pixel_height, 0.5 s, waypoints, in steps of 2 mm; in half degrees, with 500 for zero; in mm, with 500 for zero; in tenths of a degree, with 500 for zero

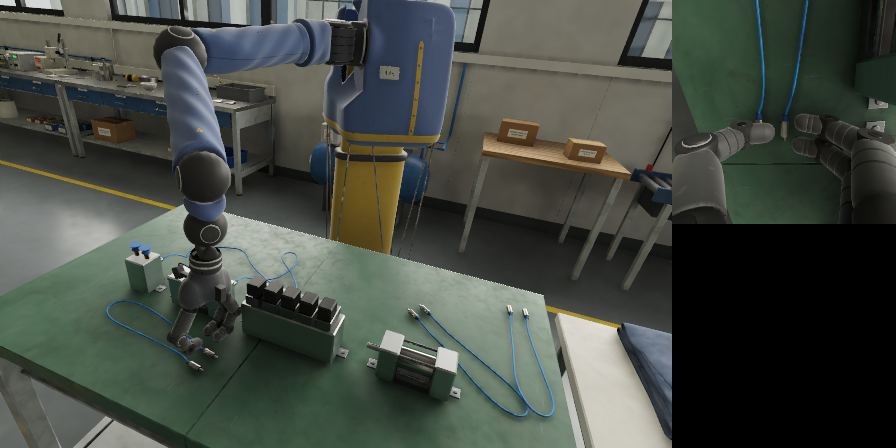R -231 589 564, -6 99 -10, 51 12 85, 21, tips 0 -23 159, 15 21 160, -15 21 160. Base. Camera 1473, 3 46 89, 100 -8 0

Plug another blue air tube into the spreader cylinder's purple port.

R205351426499496500499t500499500i500500500m500501500 B500500500
